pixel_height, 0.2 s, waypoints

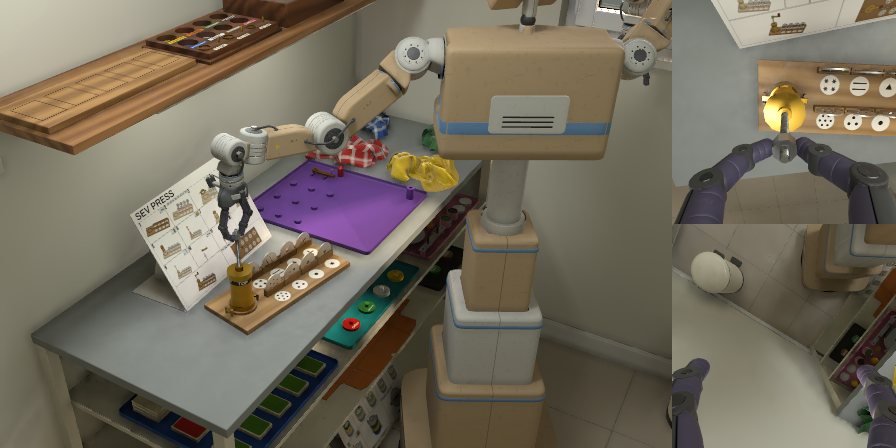R 868 868 2202, 0 100 0, -100 0 2, 126, tips 0 -74 146, 0 74 147. L -256 1038 1613, 0 100 0, 59 0 80, 15, tips 0 17 145, 0 -15 146. Base. Camera 1285, 0 53 85, 100 0 0

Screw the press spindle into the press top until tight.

R621080417i500500500 L235233246500554500485t500476488i500534480 B500500500
